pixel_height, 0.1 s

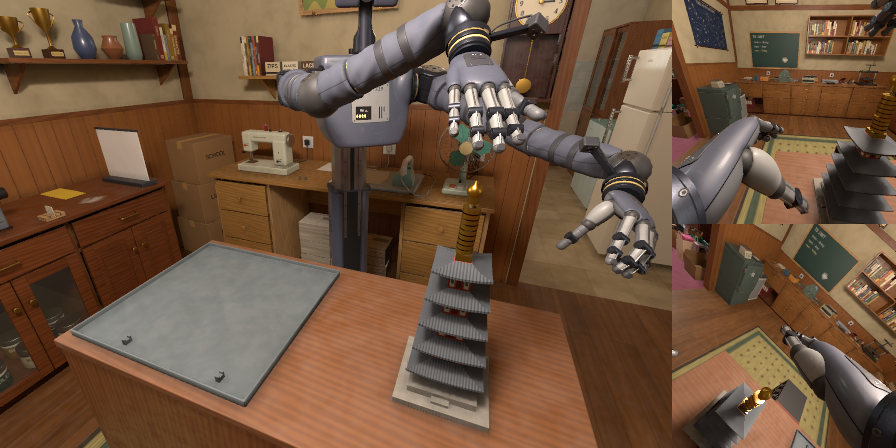R 211 108 482, 3 99 -13, -12 -12 -98, 27, tips 60 101 75, 27 141 101, 4 147 108, -17 137 105, -41 117 91. L 420 286 490, -67 71 -21, -1 28 96, 96, tips 15 12 123, 21 -106 124, 4 -106 125, -13 -107 122, -28 -104 102. Base. Camera 580, -1 42 91, 100 1 0

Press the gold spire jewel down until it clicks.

R482149470499500501502t495502500i500503495m500505495r499508493l502506495 L586251293 B500500500
